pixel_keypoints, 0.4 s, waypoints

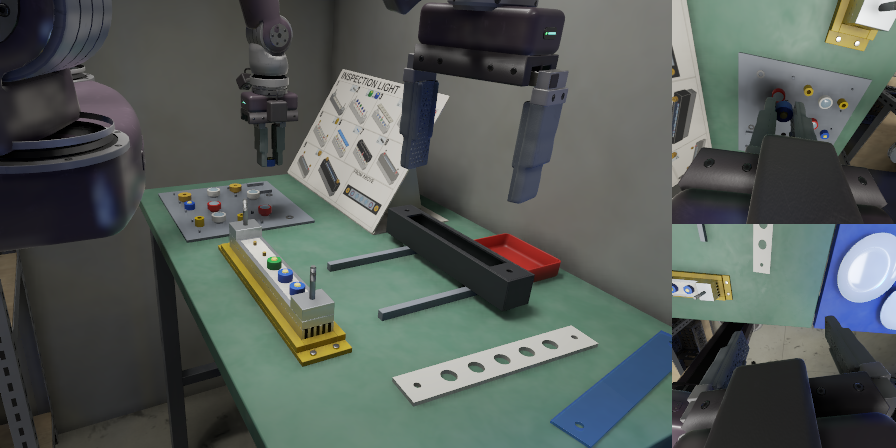R 107 -47 423, -5 92 39, 69 32 -65, 94. L -126 -126 980, -5 92 40, -88 15 -46, 21. Base. Camera 405, 5 -92 -39

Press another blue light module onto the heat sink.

R652180499 L430329345424438356436437347 B500500500
